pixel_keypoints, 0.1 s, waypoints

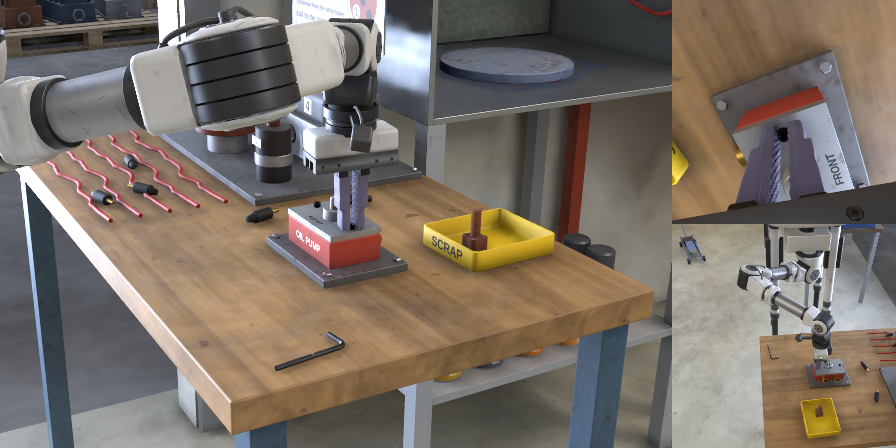R 19 -6 1296, 1 93 36, -93 14 -33, 9. Base. Camera 528, 1 -93 -36

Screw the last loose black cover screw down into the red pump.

R515357500520489501509494498 B500500500
